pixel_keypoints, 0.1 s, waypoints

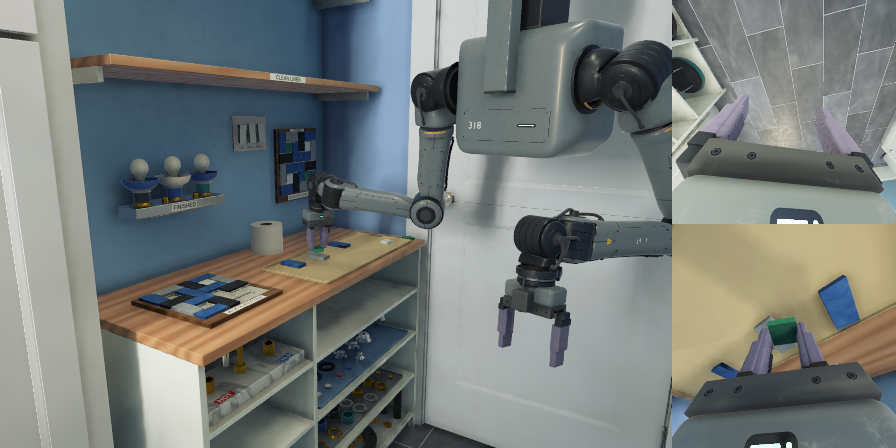R -63 68 1608, -6 94 34, -87 12 -48, 36. L 353 228 885, -4 99 12, 57 12 -81, 94. Base. Camera 465, 0 -98 -21

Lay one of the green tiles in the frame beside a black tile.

R479481482482531481470534483 L697589500 B501500500
